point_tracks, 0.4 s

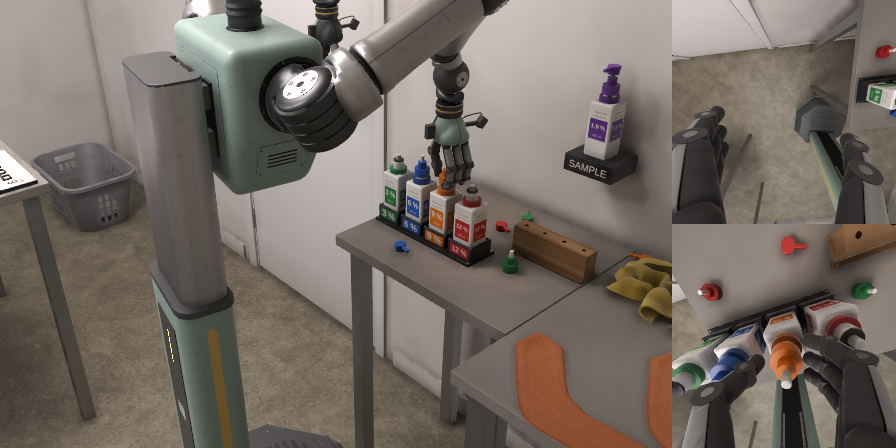R 250 -111 1622, 3 87 49, 43 43 -79, 44, tips 0 -31 145, 23 29 146, 0 30 146, -23 30 146. L -18 -400 1890, 3 88 48, 48 41 -78, 126, tips 0 76 145, 23 -74 147, 0 -74 147, -23 -74 147. Base. Camera 1720, -3 -87 -48
0: (447.5, 124.7, 1.563)
1: (437.3, 169.2, 1.647)
2: (452.7, 179.6, 1.596)
3: (0.000, -0.031, 0.145)
4: (0.023, 0.029, 0.146)
5: (0.000, 0.030, 0.146)
6: (-0.023, 0.030, 0.146)
10: (326.5, 26.4, 1.832)
11: (341.5, 79.0, 1.833)
12: (315.5, 65.5, 1.947)
13: (0.000, 0.076, 0.145)
14: (0.023, -0.074, 0.147)
15: (0.000, -0.074, 0.147)
16: (-0.023, -0.074, 0.147)
base: (0.000, 0.000, 0.000)

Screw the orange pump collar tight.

0: (447.4, 124.7, 1.563)
1: (434.8, 171.7, 1.635)
2: (455.0, 176.9, 1.608)
3: (0.000, -0.025, 0.145)
4: (0.023, 0.024, 0.146)
5: (0.000, 0.023, 0.146)
6: (-0.023, 0.025, 0.146)
10: (326.5, 26.4, 1.832)
11: (341.6, 79.0, 1.833)
12: (315.6, 65.4, 1.947)
